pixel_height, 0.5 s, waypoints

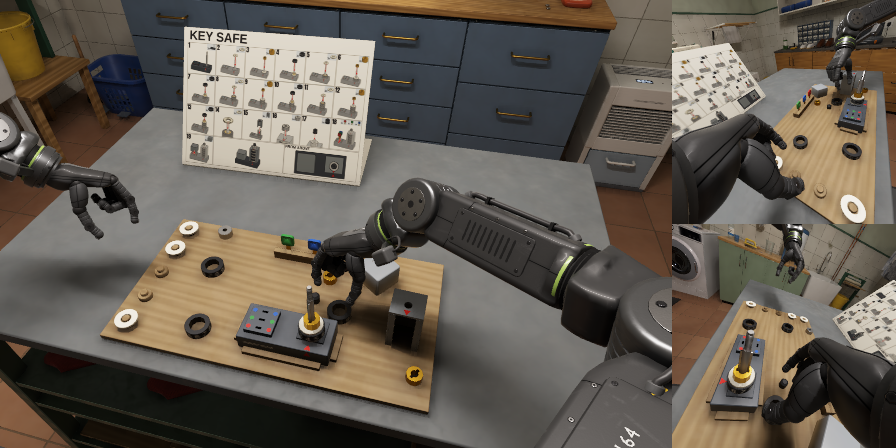R -6 542 433, -20 94 -27, -80 0 60, 31, tips 13 9 105, 12 69 105, 6 37 62, -8 34 55, -18 33 50. L -351 497 528, 33 85 -41, -79 0 -61, 28, tips 12 -12 104, 13 -67 106, 5 -37 62, -8 -34 55, -18 -33 50. Base. Camera 638, 0 69 73, 100 1 0

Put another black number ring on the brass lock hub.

R339302040503449499501t500500500i500500500m500500500l500500499 L115223140500500500499t500500500i500500500m500500500r500500500l500500500 B500500500
